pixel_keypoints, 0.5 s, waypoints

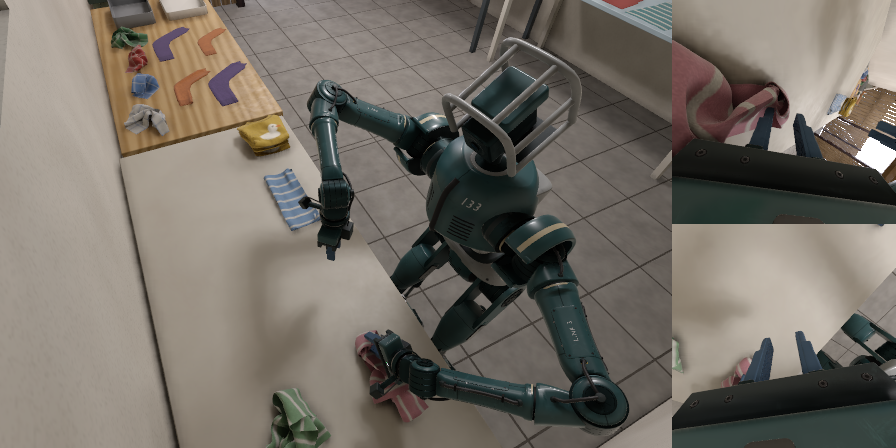R -5 68 1047, -1 64 77, 33 -72 61, 32. L 92 300 1014, -43 -9 90, -35 -90 -26, 29. Base. Camera 1879, 1 -64 -77

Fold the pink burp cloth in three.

R497493500 L561702502531664503536685501
